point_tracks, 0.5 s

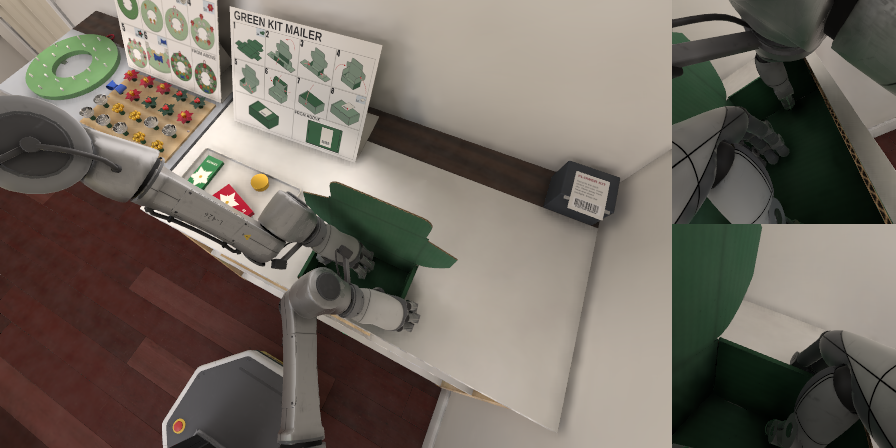R 140 180 684, 37 18 91, 86 31 -41, 26, tips 15 29 133, 25 72 135, 7 71 135, -12 71 131. L 18 105 728, 6 42 91, -96 -22 16, 74, tips 11 -6 134, 25 -96 135, 7 -96 135, -11 -96 131. Base. Camera 728, -4 -41 -91
0: (385.2, 305.4, 0.574)
1: (387.2, 297.8, 0.693)
2: (406.2, 306.2, 0.674)
3: (0.015, 0.029, 0.133)
4: (0.025, 0.072, 0.135)
5: (0.007, 0.071, 0.135)
6: (-0.012, 0.071, 0.131)
10: (340.2, 249.9, 0.619)
11: (323.8, 261.9, 0.735)
12: (361.1, 271.1, 0.721)
13: (0.011, -0.006, 0.134)
14: (0.025, -0.096, 0.135)
15: (0.007, -0.096, 0.135)
16: (-0.011, -0.096, 0.131)
base: (0.000, 0.000, 0.000)

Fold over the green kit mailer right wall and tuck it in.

0: (402.8, 293.4, 0.509)
1: (391.9, 277.8, 0.631)
2: (412.4, 287.8, 0.621)
3: (0.015, 0.029, 0.134)
4: (0.024, 0.073, 0.135)
5: (0.007, 0.072, 0.135)
6: (-0.011, 0.072, 0.131)
10: (340.3, 249.9, 0.619)
11: (323.9, 261.9, 0.736)
12: (361.0, 271.1, 0.721)
16: (-0.011, -0.095, 0.131)
